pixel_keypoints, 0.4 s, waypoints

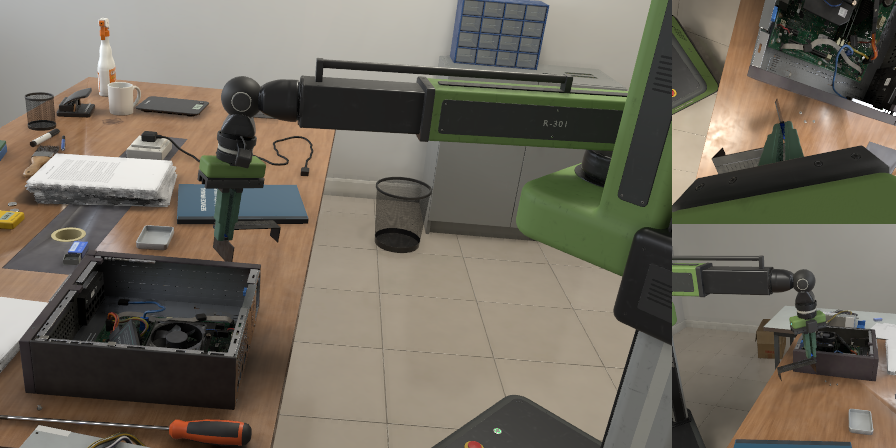R -209 16 1312, -18 92 35, -85 3 -53, 6. Camera 689, 8 -91 -41

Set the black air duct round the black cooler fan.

R396390486393482486383483488
